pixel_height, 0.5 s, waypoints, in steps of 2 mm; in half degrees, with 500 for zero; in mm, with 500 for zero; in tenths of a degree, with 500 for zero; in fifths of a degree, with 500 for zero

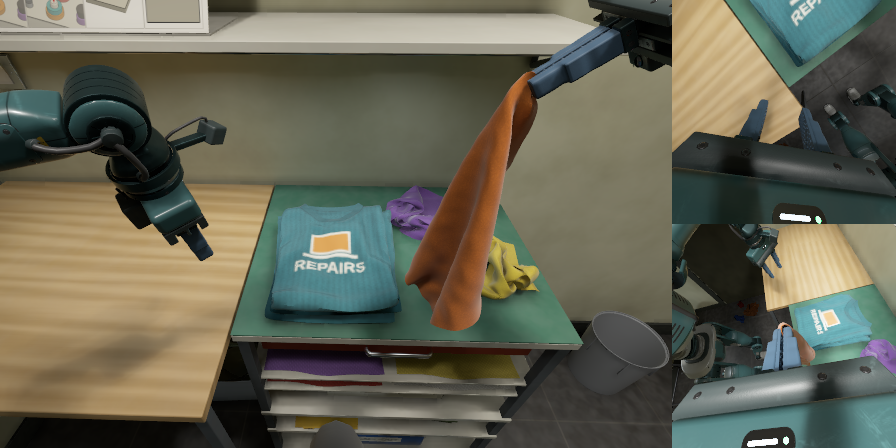R 206 102 345, -78 62 3, 4 0 100, 2. L -198 313 342, 2 97 26, 60 20 -77, 44. Base. Head 0 40. Camera 1395, 0 64 77, 100 0 0

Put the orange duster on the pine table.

R541081646499501500498 L197237541501504495504 B500500500 E500500
